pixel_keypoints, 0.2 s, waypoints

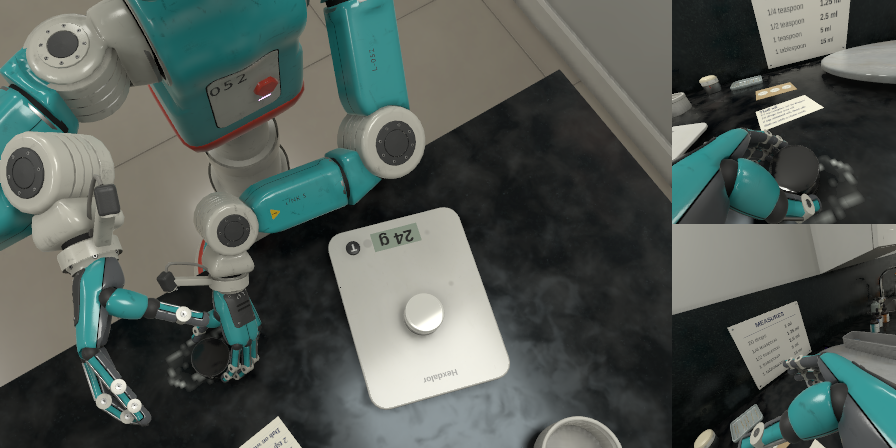R -117 100 491, 84 52 12, -46 82 -33, 63, tips 10 -8 81, 14 69 82, 3 70 83, -8 70 80, -19 69 68. L -142 151 803, -49 66 57, -66 -71 25, 48, tips 10 -2 82, 14 -60 83, 3 -61 83, -8 -61 80, -19 -62 71. Camera 1743, 0 -34 -94

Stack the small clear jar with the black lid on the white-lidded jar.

R182579500365633500301790500 L420603503360667502392726504t500497500i500506500m500505500r500505500l500505501
